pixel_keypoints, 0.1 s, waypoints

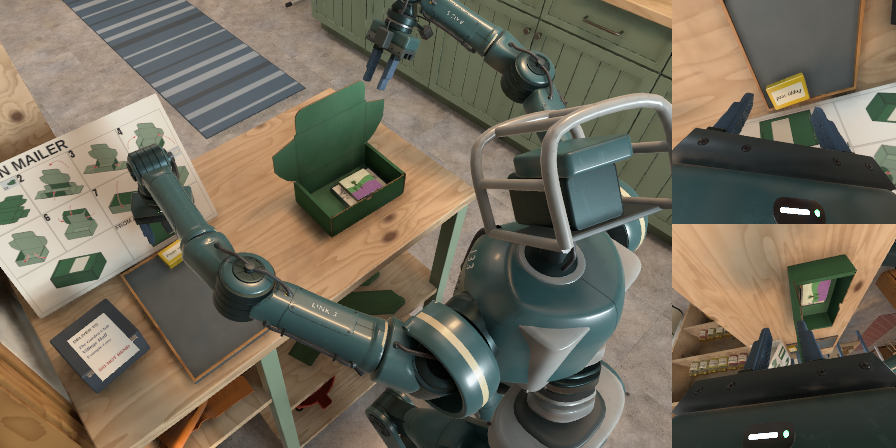R 90 -329 1168, -37 81 47, 65 58 -49, 36. L -338 22 1064, -4 61 79, -98 13 -16, 81. Base. Camera 1761, -2 -63 -77

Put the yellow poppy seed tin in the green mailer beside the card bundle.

R560208499530277500546293500 L325465504313529500361506512 B500500500
